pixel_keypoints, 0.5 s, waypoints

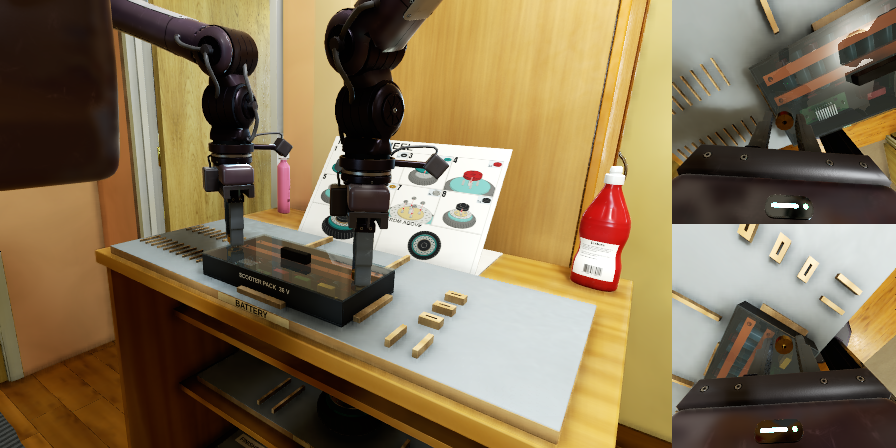R 34 62 564, -3 96 26, 2 26 -96, 31. L -170 18 704, -3 96 26, 39 25 -88, 31. Base. Camera 280, 3 -96 -26

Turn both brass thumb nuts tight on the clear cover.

R529434501521563473528570529 L396407501401516524395512479 B500500500
